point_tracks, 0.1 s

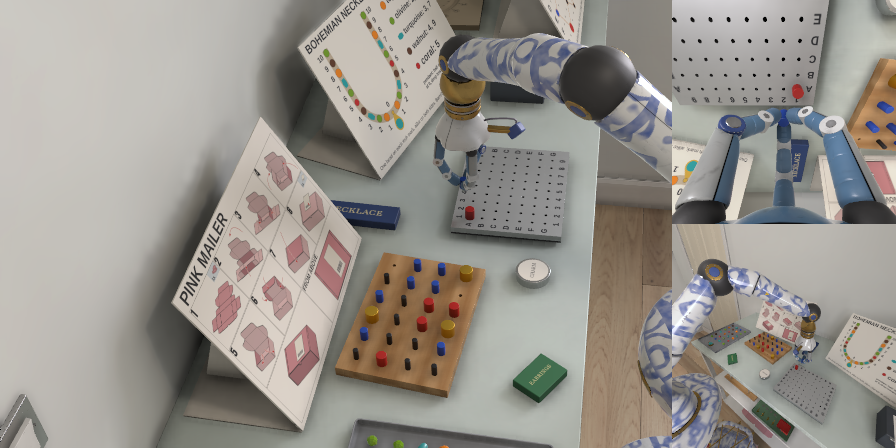R 224 -80 1703, 9 73 68, -69 54 -49, 7, tips 0 -12 146, 10 6 146, -10 6 147. Camera 2017, -10 -73 -67
0: (461.8, 123.2, 1.621)
1: (466.9, 173.6, 1.710)
2: (457.2, 181.7, 1.696)
3: (0.000, -0.012, 0.146)
4: (0.010, 0.006, 0.146)
5: (-0.010, 0.006, 0.147)

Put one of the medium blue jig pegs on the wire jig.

0: (470.6, 124.5, 1.643)
1: (474.1, 175.1, 1.730)
2: (467.2, 181.0, 1.720)
3: (0.000, -0.002, 0.141)
4: (-0.003, -0.002, 0.138)
5: (0.003, -0.002, 0.138)
